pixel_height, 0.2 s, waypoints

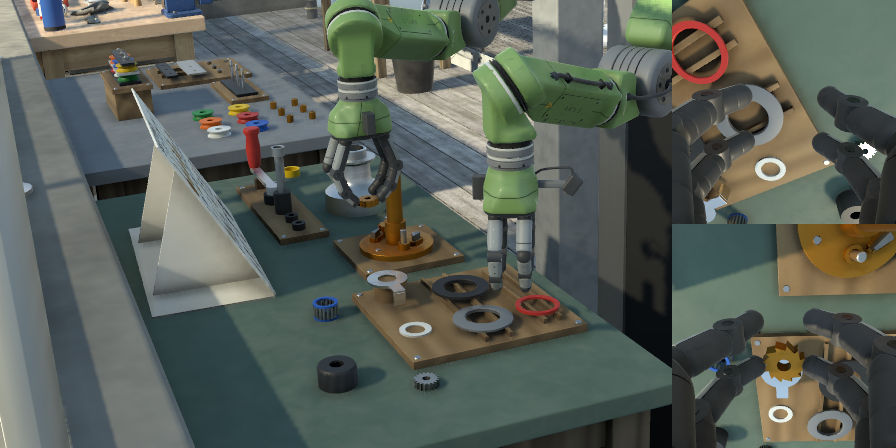R 4 539 1616, -1 100 0, 95 1 31, 25, tips 18 -21 146, 18 21 147, -18 21 146, -18 -22 147. L 192 576 1351, 0 100 0, -21 0 -98, 42, tips 18 29 147, 18 -29 147, -18 -29 147, -18 29 147. Base. Camera 686, -3 34 94, 100 7 0

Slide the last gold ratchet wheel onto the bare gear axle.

R372190149500444500501t500500500i500500500m500491497r500510497 L511271110500500500501t500500500i500500500m500500500r500500500 B500500500
